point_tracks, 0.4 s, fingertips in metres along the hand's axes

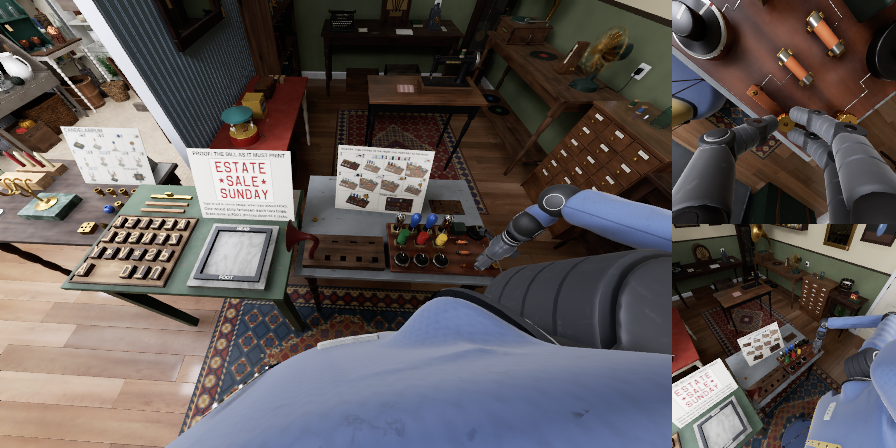R 570 154 876, 0 58 81, 80 -48 35, 12, tips 0 -19 176, 15 16 178, -15 16 178. Base. Head -20 54. Camera 876, -1 -58 -81
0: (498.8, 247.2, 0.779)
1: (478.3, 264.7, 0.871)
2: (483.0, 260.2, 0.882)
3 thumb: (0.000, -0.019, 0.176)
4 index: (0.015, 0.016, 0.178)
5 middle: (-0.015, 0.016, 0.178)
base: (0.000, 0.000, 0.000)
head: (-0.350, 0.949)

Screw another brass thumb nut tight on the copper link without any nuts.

0: (499.1, 247.0, 0.778)
1: (479.1, 264.8, 0.869)
2: (483.1, 259.8, 0.881)
3 thumb: (0.000, -0.020, 0.176)
4 index: (0.015, 0.017, 0.178)
5 middle: (-0.015, 0.017, 0.178)
